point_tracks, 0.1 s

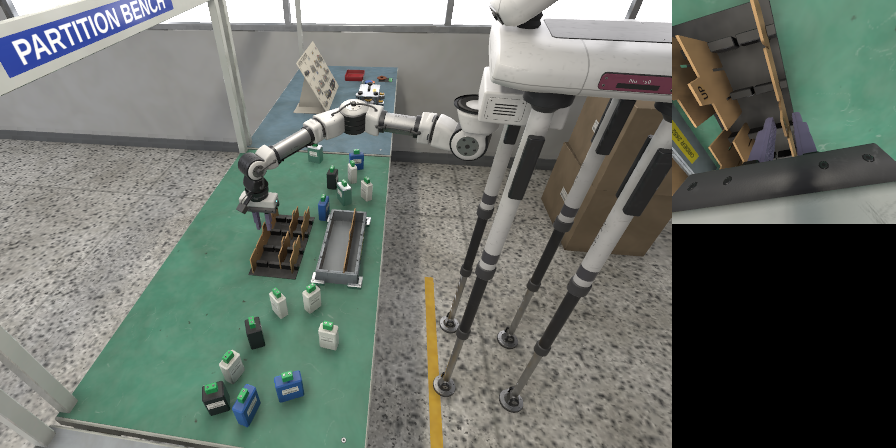R -234 6 1209, 2 76 65, -99 -8 13, 24. Base. Camera 852, -2 -76 -64
0: (257.2, 194.8, 1.131)
1: (269.6, 225.3, 1.206)
2: (256.5, 224.2, 1.211)
base: (0.000, 0.000, 0.000)

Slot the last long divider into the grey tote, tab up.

0: (257.9, 196.0, 1.134)
1: (266.3, 226.1, 1.211)
2: (260.4, 225.5, 1.213)
